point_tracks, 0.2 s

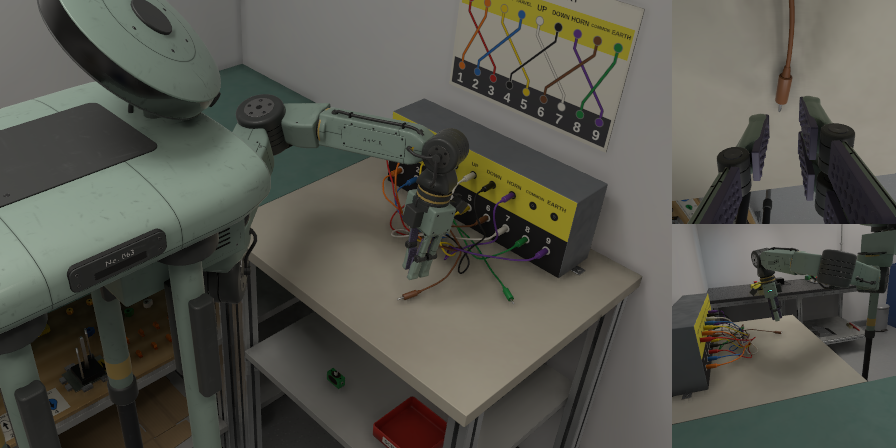R 151 79 1482, -17 85 50, 52 51 -69, 21. Base. Camera 997, 3 -82 -58
0: (427.9, 210.8, 1.421)
1: (407.2, 258.2, 1.496)
2: (419.5, 269.8, 1.468)
base: (0.000, 0.000, 0.000)

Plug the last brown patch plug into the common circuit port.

0: (426.3, 213.6, 1.424)
1: (407.8, 260.5, 1.501)
2: (419.7, 272.1, 1.472)
